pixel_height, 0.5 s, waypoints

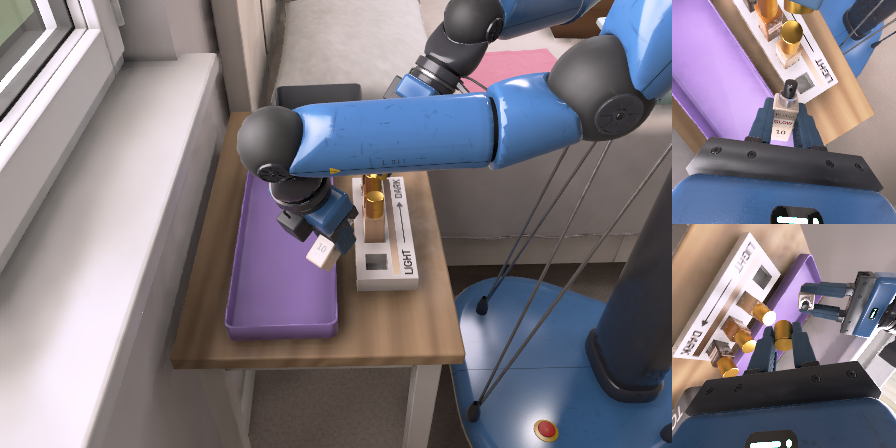R 52 472 638, -54 76 -37, -38 -61 -70, 25. L -14 527 554, 25 90 34, 74 4 -67, 29. Base. Camera 626, -2 67 74, 100 2 0

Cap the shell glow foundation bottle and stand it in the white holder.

R366174158487510504475 L345223108508485487471 B500500500
